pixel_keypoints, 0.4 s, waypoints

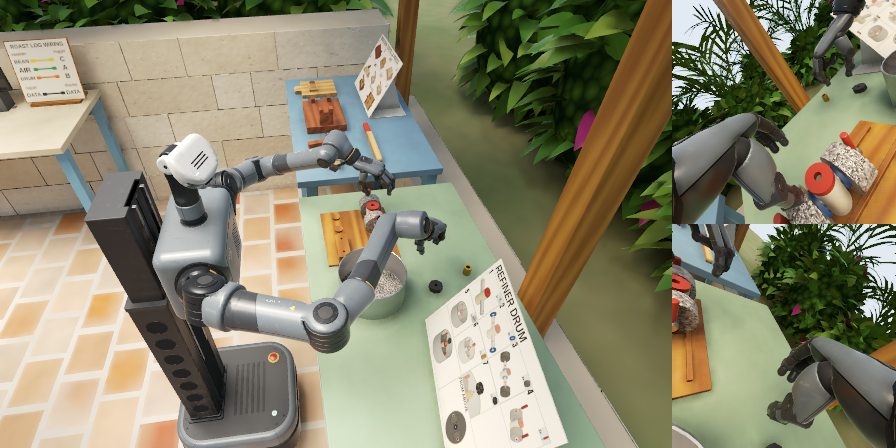R 276 61 1251, 12 67 73, 64 -61 46, 40, tips 17 18 124, 26 75 125, 6 75 125, -13 40 66. L 146 -113 1430, 29 78 56, -92 7 37, 62, tips 17 -7 123, 27 -86 124, 6 -86 124, -13 -40 67. Base. Camera 1011, -2 -74 -67

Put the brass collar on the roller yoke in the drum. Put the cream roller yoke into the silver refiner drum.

R629524514625562526636545511t500500500i500500500r500500500 L537419483526464482546460506t500499500i500500500m500500500r500500500 B500500500
